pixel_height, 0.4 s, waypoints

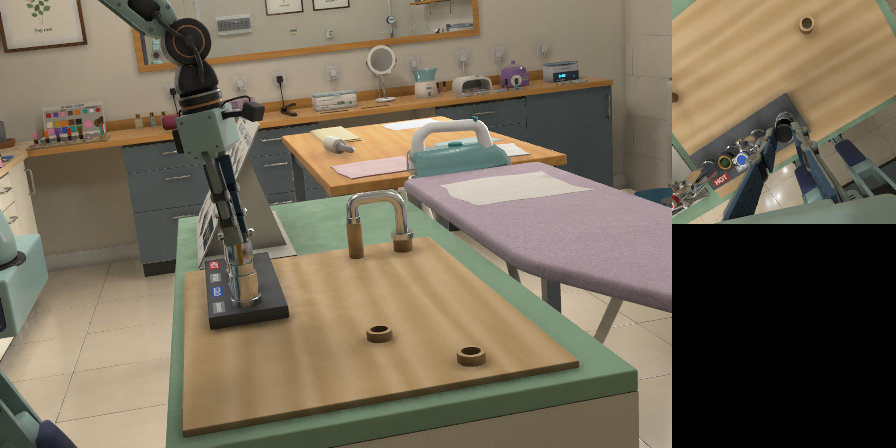R -182 284 1174, 12 99 -1, -13 1 -99, 26. Base. Camera 436, -2 24 97, 99 10 0

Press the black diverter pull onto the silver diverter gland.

R235229150500500505510 B500500500
